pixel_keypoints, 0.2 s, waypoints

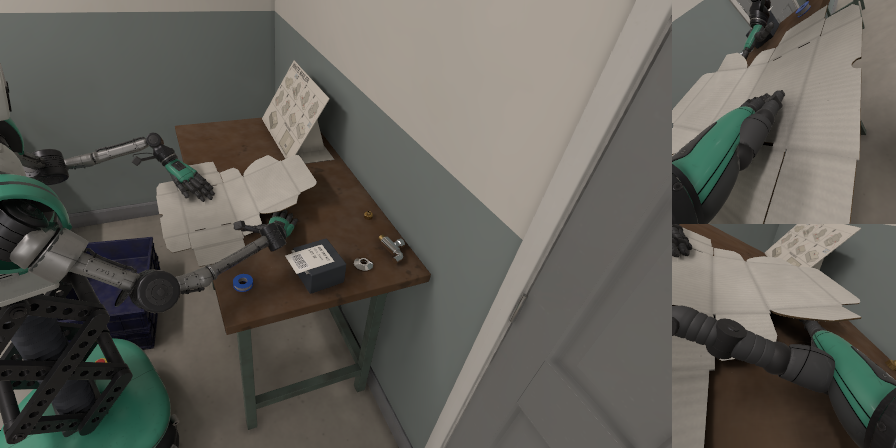R -206 50 1383, -21 53 82, 22 -80 57, 96, tips 122 1 31, 29 148 90, 4 153 102, -18 145 98, -39 123 85. L -526 -91 1517, 8 83 55, -85 -23 47, 32, tips 55 -104 75, 27 -145 96, 4 -156 98, -18 -146 96, -40 -120 88. Base. Camera 1771, 8 -78 -63

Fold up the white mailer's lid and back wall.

R436483512427535511437492511t500500501i489495506m500500500r500499500l500500500 L344418502348461501356466505t500500500i501501498m500506507r500504505l500498497 B500500500
